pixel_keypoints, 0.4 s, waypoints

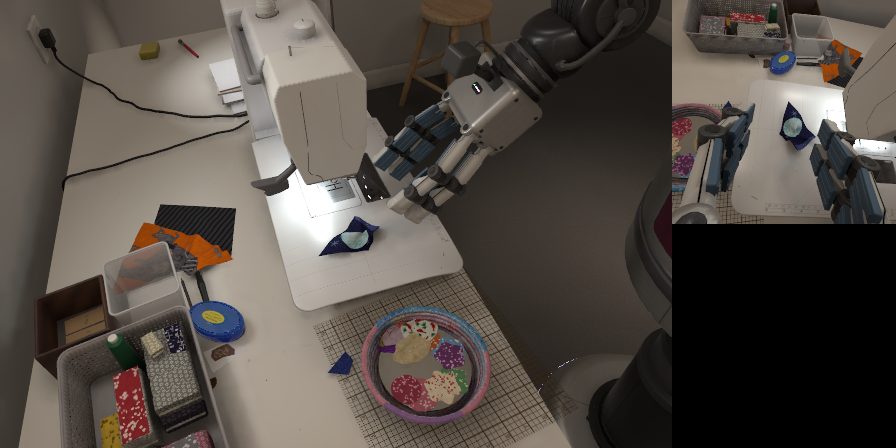R 79 -50 573, -65 60 46, -16 -70 69, 66. Camera 582, -8 -70 -71

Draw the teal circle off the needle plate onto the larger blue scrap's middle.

R647323498576470497558400498
